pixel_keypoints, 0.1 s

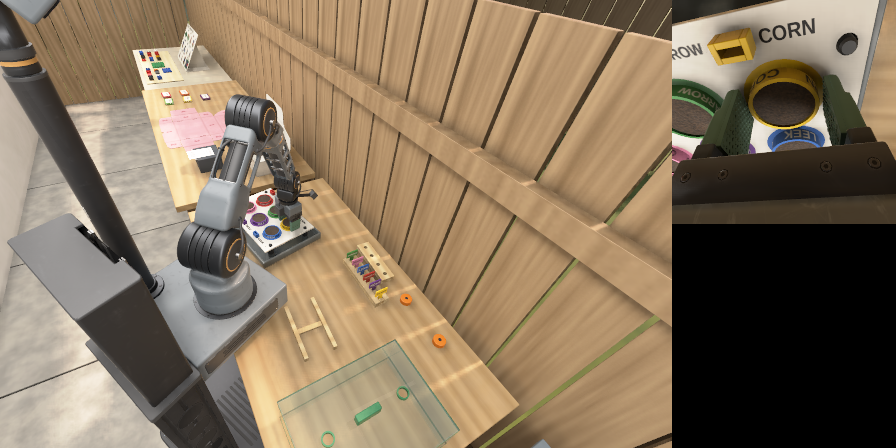R -175 -9 1207, -6 74 67, 65 54 -54, 64. Base. Camera 1691, 6 -74 -67

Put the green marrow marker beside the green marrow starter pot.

R452451488446481488460499489 B500500500
